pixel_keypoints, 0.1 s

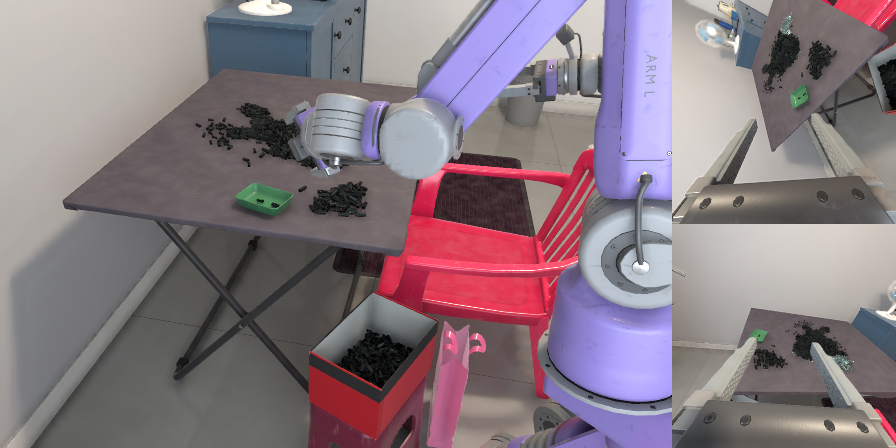R 279 -270 1122, -92 -1 39, 32 -58 75, 80. L -50 -126 931, -24 -4 97, 44 88 15, 80. Camera 1328, 3 -85 -53

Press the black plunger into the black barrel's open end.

R709281500 L477365526473430517460340532
